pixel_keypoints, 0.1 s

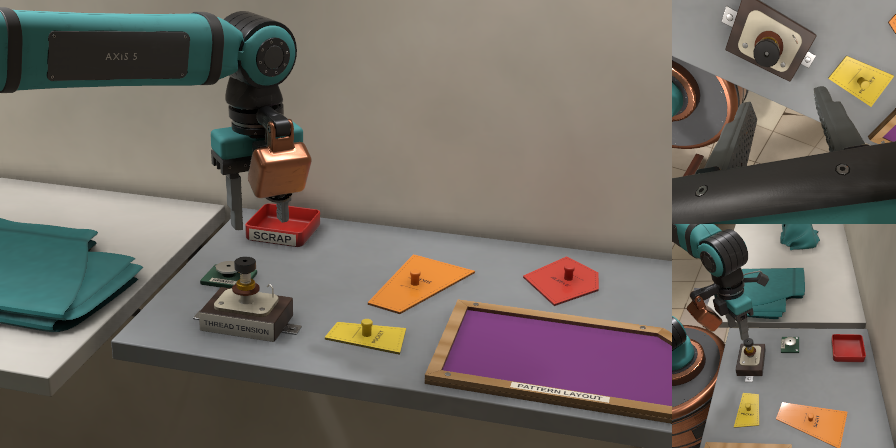R -100 -11 1475, 0 92 40, 91 -17 37, 53. Camera 758, 0 -92 -40

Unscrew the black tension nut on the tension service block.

R409378520387503530437505509
